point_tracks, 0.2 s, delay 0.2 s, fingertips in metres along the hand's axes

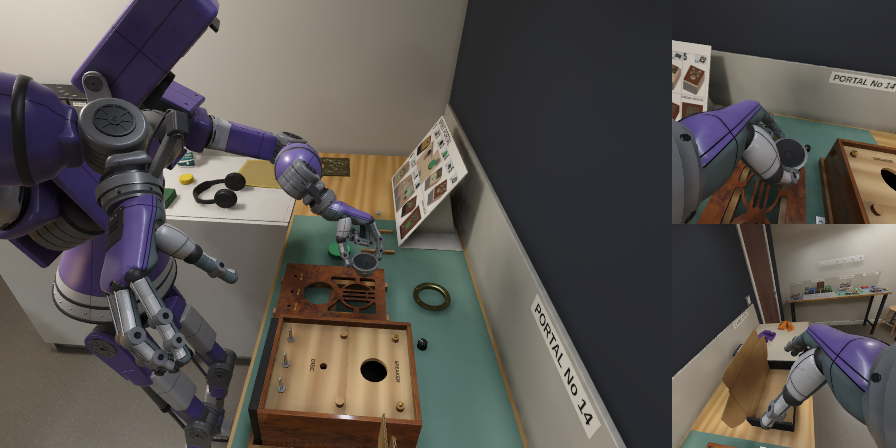R -138 92 411, 63 71 31, -20 54 -82, 96, tips 15 -12 123, 21 106 124, 4 106 125, -13 107 122. L 61 74 852, 20 98 -2, -94 18 -28, 35, tips 15 -12 124, 15 -80 125, 6 -45 63, -10 -42 56. Base. Camera 1641, 2 -81 -58
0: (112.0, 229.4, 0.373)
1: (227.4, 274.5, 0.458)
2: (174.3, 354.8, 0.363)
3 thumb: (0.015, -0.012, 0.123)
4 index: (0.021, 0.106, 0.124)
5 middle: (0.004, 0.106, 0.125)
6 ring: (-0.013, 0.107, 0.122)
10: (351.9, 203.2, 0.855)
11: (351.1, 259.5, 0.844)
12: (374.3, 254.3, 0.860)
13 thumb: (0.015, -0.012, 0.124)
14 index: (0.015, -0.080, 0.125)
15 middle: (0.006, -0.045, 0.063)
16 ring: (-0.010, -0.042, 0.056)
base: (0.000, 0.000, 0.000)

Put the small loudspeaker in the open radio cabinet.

0: (112.0, 230.0, 0.373)
1: (227.4, 274.9, 0.458)
2: (174.4, 355.2, 0.363)
10: (361.8, 230.1, 0.773)
11: (358.5, 291.9, 0.764)
12: (378.1, 289.4, 0.771)
13 thumb: (0.016, -0.028, 0.122)
14 index: (0.016, -0.065, 0.123)
15 middle: (0.006, -0.044, 0.063)
